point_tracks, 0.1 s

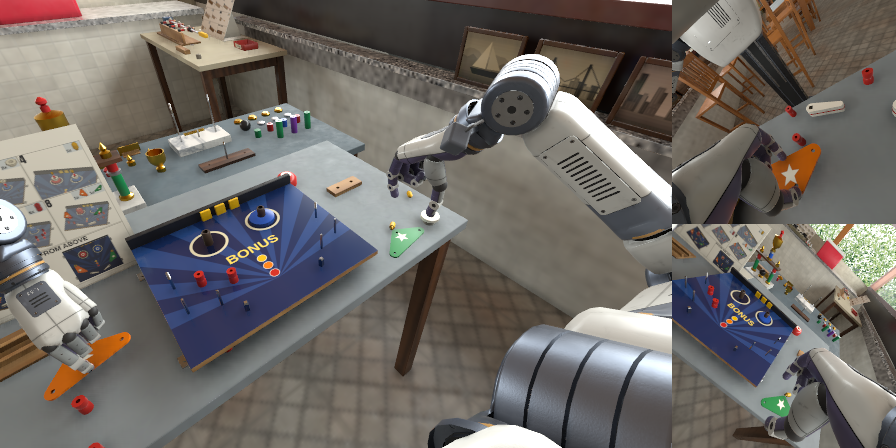R 129 -41 558, 0 76 65, -71 -46 54, 38, tips 15 11 125, 15 83 126, 6 43 74, -10 40 66, -22 39 60. L -399 204 512, 0 76 65, -80 -39 46, 27, tips 15 -17 124, 14 -73 125, 7 -45 63, -10 -42 56, -22 -42 51. Base. Head -39 40. Camera 1336, 0 -76 -65
0: (423.5, 131.3, 0.480)
1: (425.9, 205.7, 0.542)
2: (397.5, 191.5, 0.573)
3: (0.015, 0.011, 0.125)
4: (0.015, 0.083, 0.126)
5: (0.006, 0.043, 0.074)
6: (-0.010, 0.040, 0.066)
7: (-0.022, 0.039, 0.060)
10: (30.7, 309.5, 0.434)
11: (70.6, 346.6, 0.523)
12: (83.9, 364.1, 0.501)
13: (0.015, -0.017, 0.124)
14: (0.014, -0.073, 0.125)
15: (0.007, -0.045, 0.063)
16: (-0.010, -0.042, 0.056)
17: (-0.022, -0.042, 0.051)
base: (0.000, 0.000, 0.000)
head: (-0.689, 0.704)

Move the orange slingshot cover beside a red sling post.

0: (423.6, 131.6, 0.480)
1: (426.0, 206.0, 0.542)
2: (397.5, 191.7, 0.573)
6: (-0.010, 0.041, 0.065)
7: (-0.021, 0.039, 0.060)
10: (35.2, 313.6, 0.440)
11: (75.9, 352.3, 0.526)
12: (84.9, 364.0, 0.511)
13: (0.016, -0.036, 0.120)
14: (0.017, -0.055, 0.120)
16: (-0.010, -0.043, 0.056)
17: (-0.021, -0.042, 0.051)
